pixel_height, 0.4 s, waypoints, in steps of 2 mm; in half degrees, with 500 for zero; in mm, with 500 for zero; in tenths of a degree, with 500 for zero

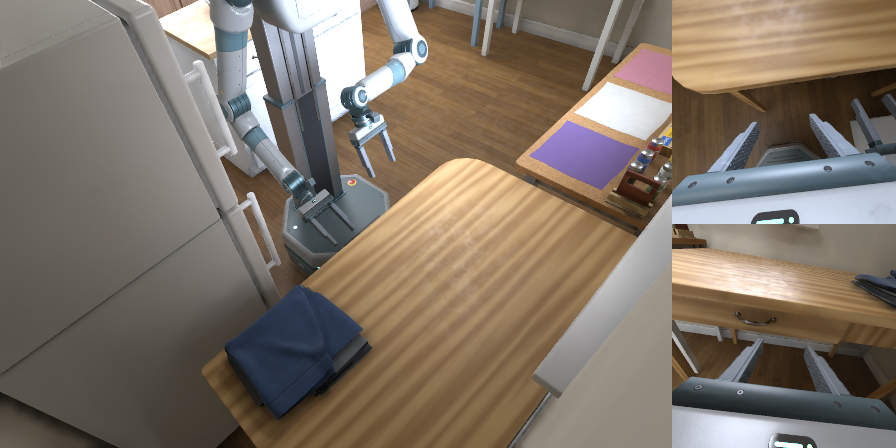R -120 1160 922, 63 40 -66, -72 0 -69, 77. L 32 1037 1118, 28 91 -29, -72 0 -69, 94. Base. Camera 1882, -9 76 64, 99 12 0

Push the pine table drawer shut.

R327217381507500507534 L380165423500500500516 B500500500
